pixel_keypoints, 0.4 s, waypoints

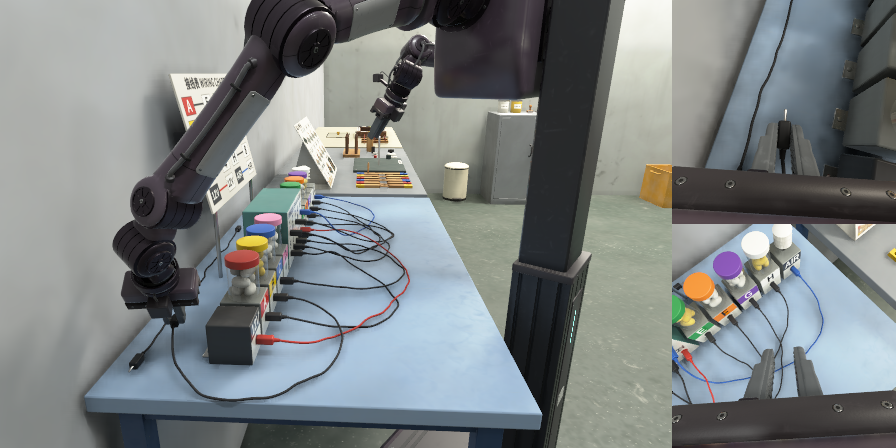R 119 -279 1411, -41 70 59, 63 -25 74, 20. L -288 164 811, -7 63 77, 99 -4 13, 13. Base. Camera 462, 0 -95 -31

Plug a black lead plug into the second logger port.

R555316500533366500541364500 L331531417345594425333597422 B500500500
